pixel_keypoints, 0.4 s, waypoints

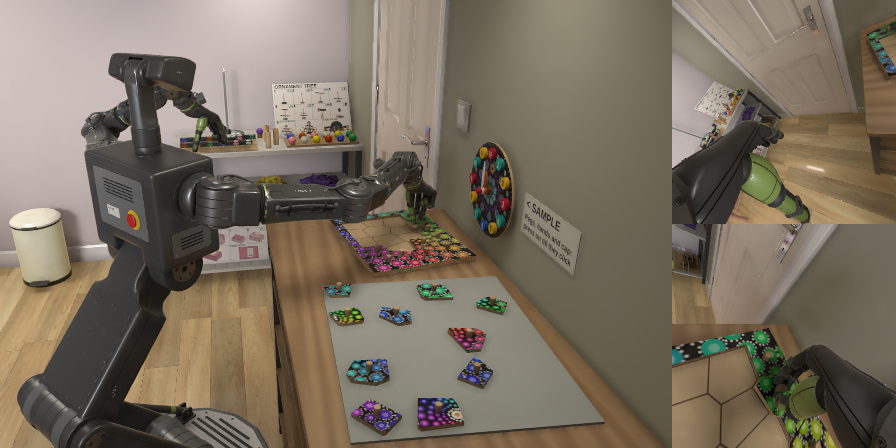R 243 -25 1798, 0 92 39, 63 -30 72, 7, tips 15 36 124, 23 58 125, 6 57 125, -10 41 59, -21 41 54. L -394 -249 1855, 0 92 40, -64 30 -71, 96, tips 15 12 123, 21 -106 124, 4 -106 125, -13 -107 122, -28 -104 102. Base. Camera 748, 0 -92 -40

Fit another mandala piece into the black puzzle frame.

R581433502577489503580486500t500504499i499499500m500498499r500500501l500500500 L371324500 B500500500
